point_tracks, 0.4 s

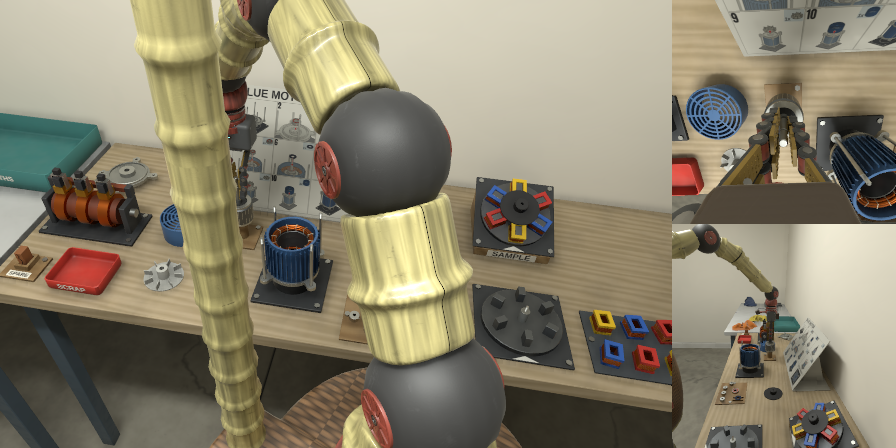R -215 -74 1091, -4 75 66, 99 14 -9, 9. Base. Camera 1614, 4 -75 -66
0: (231.5, 142.3, 1.011)
1: (230.3, 188.2, 1.092)
2: (243.2, 190.0, 1.089)
base: (0.000, 0.000, 0.000)

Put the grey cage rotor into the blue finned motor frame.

0: (228.9, 121.1, 0.979)
1: (230.1, 170.4, 1.059)
2: (239.3, 171.6, 1.057)
